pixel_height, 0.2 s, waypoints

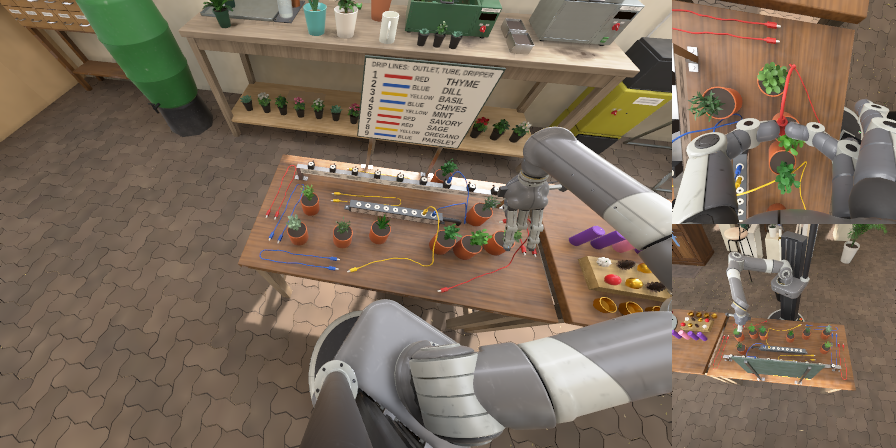R 574 638 371, 26 95 -17, -17 -13 -98, 6, tips 0 -18 158, 30 100 174, 0 11 161, -30 100 174. Base. Head 35 61. Camera 858, 0 87 49, 100 0 0

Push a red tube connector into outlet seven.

R498209219500498488494t500515490i500499501m500478485r500497501 B500500500
